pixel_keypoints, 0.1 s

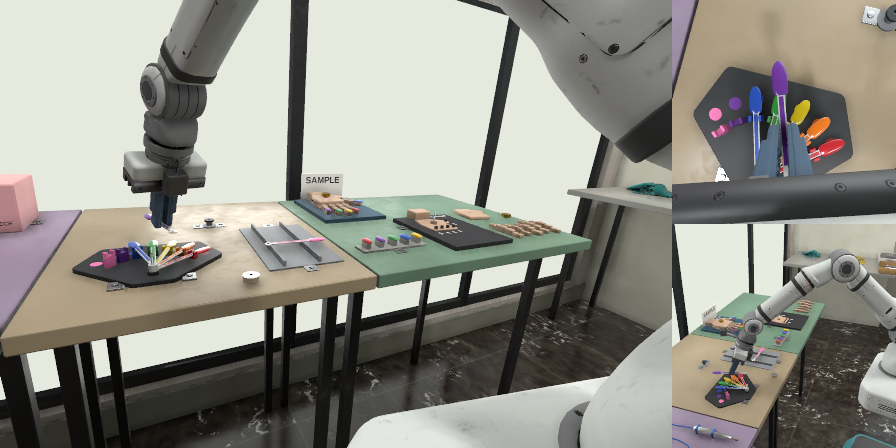R -303 -9 604, -33 79 51, 69 -16 70, 7. Camera 1060, 7 -96 -28

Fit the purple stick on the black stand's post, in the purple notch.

R315408453298507445311503443
